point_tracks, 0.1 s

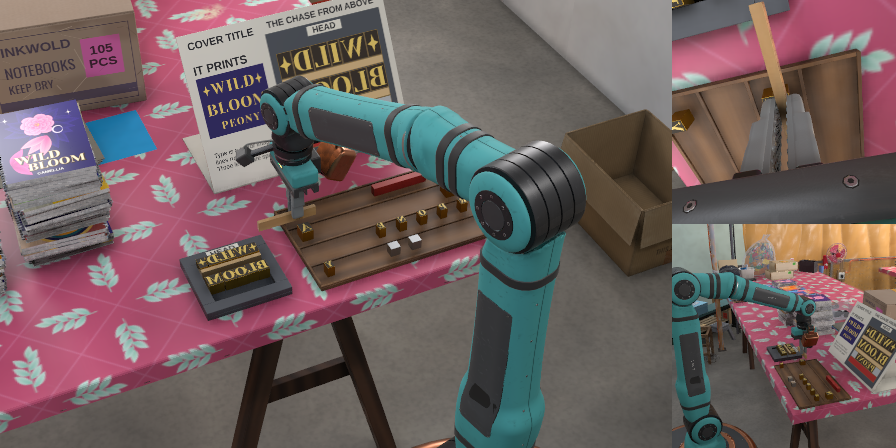R -72 -28 1996, 1 74 67, -41 -61 68, 7. Camera 1378, -1 -75 -66
0: (292.3, 154.6, 1.915)
1: (297.5, 211.9, 1.987)
2: (291.7, 202.9, 2.005)

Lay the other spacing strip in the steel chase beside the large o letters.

0: (268.9, 179.2, 1.869)
1: (274.5, 236.7, 1.940)
2: (269.3, 228.2, 1.957)
